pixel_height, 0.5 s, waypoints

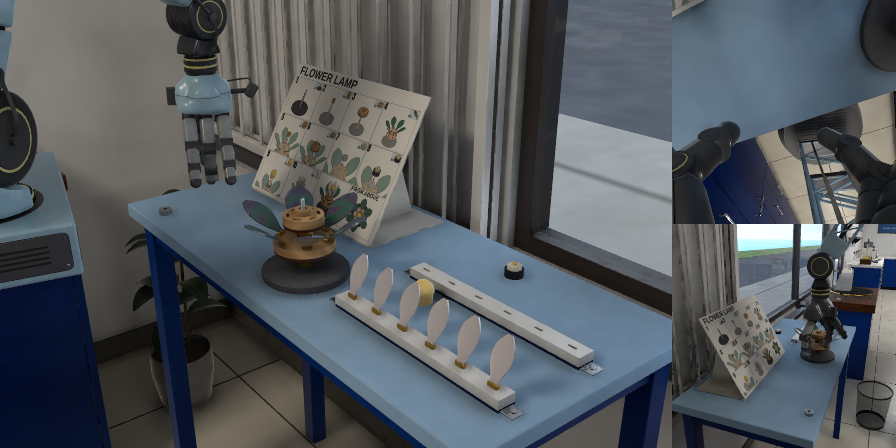R -254 488 1414, -1 100 -2, 22 -2 -98, 85, tips 0 -61 176, 30 124 157, 0 47 177, -30 125 157. Base. Camera 640, -1 40 92, 100 3 0

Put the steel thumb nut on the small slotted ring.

R174170111500500499470t500517493i500500500m500485483r500499500 B500500500
